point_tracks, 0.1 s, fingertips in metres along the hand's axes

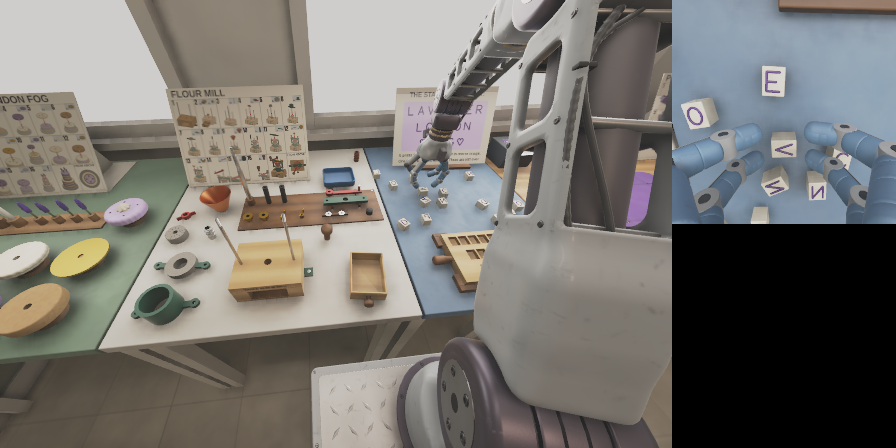R 289 -144 739, 0 68 74, 100 -7 7, 33, tips 18 -25 130, 18 24 131, -18 28 147, -18 -28 147. Base. Camera 489, 0 -68 -73
0: (434.7, 145.6, 0.650)
1: (414.9, 179.9, 0.737)
2: (430.4, 179.0, 0.740)
3 thumb: (0.018, -0.025, 0.130)
4 index: (0.018, 0.024, 0.131)
5 middle: (-0.018, 0.028, 0.147)
6 ring: (-0.018, -0.028, 0.147)
base: (0.000, 0.000, 0.000)

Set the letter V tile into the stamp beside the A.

0: (433.3, 149.3, 0.660)
1: (413.8, 182.8, 0.746)
2: (429.3, 181.8, 0.750)
5 middle: (-0.018, 0.027, 0.147)
6 ring: (-0.018, -0.027, 0.147)
